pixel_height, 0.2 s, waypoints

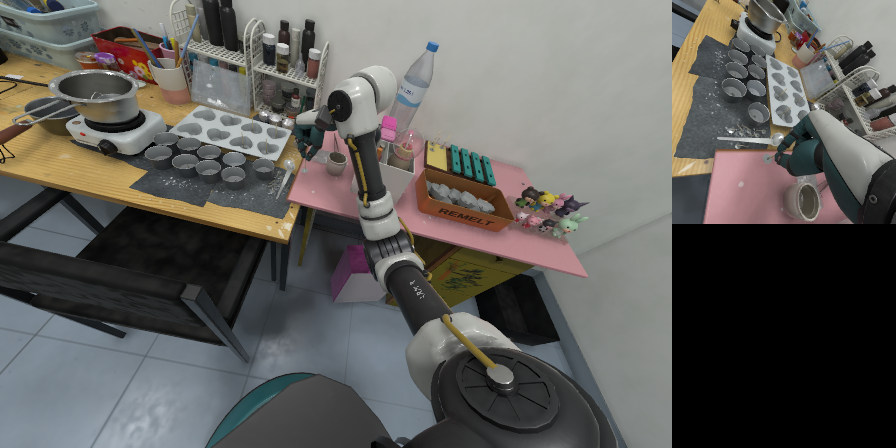R 1 348 477, -2 100 2, -79 -3 61, 0, tips 15 40 124, 16 55 125, 6 44 71, -10 41 63, -21 39 57. Base. Head -38 36. Camera 429, 17 78 61, 98 -21 0

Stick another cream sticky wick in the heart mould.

R287142100503496502500t500503499i500497499m500500500r500500500l500500500 B500500500
